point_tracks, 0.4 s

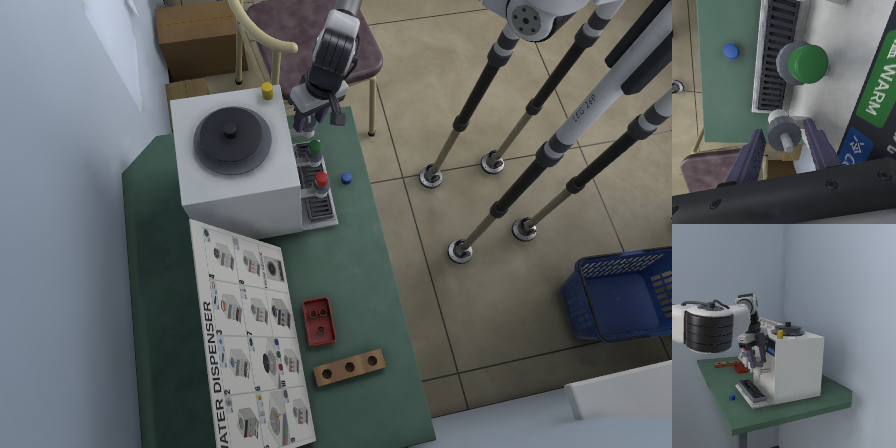R -59 -224 1096, -25 38 89, -79 45 -41, 47. Base. Camera 1121, 5 -35 -94
0: (320.1, 86.1, 0.989)
1: (320.1, 114.7, 1.110)
2: (295.2, 125.9, 1.083)
base: (0.000, 0.000, 0.000)

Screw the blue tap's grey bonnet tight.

0: (320.2, 86.2, 0.989)
1: (310.3, 107.9, 1.110)
2: (305.0, 132.7, 1.082)
